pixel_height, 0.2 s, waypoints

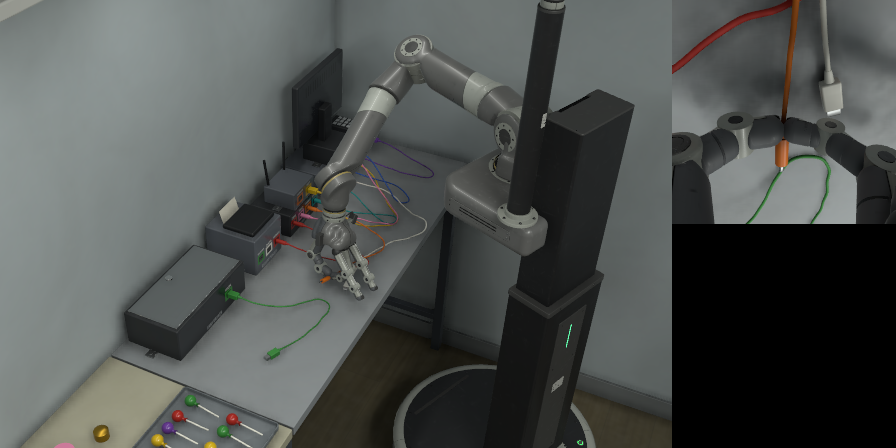R 3 1499 1789, -3 99 -15, 79 -7 -61, 0, tips 0 -12 158, 30 115 165, 0 9 160, -30 115 165. Base. Camera 1523, 1 60 80, 100 -1 0

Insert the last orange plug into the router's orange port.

R330275027499501501500t500502499i500499500m500497498r500500500 B500500500
